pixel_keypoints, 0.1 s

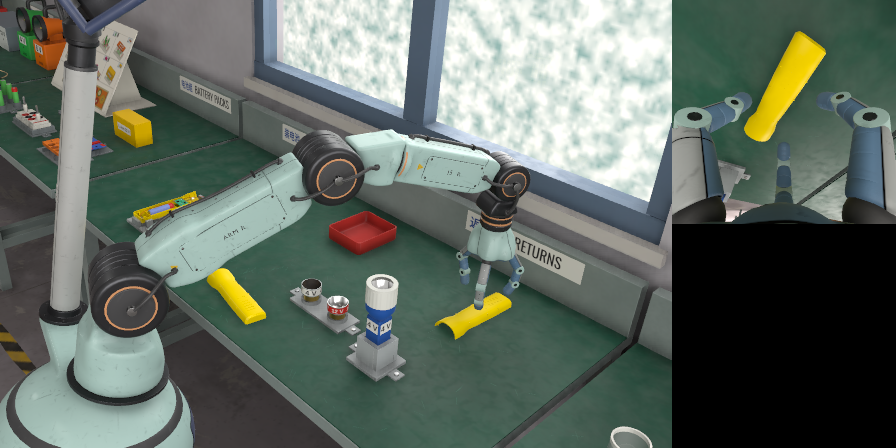R 296 132 1425, -4 87 49, 63 40 -67, 82, tips 0 -49 147, 43 24 146, -42 24 147. Base. Camera 866, 4 -87 -49

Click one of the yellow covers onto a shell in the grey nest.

R655527504627585506668622503t500500500i500500501m500500500 B500500500
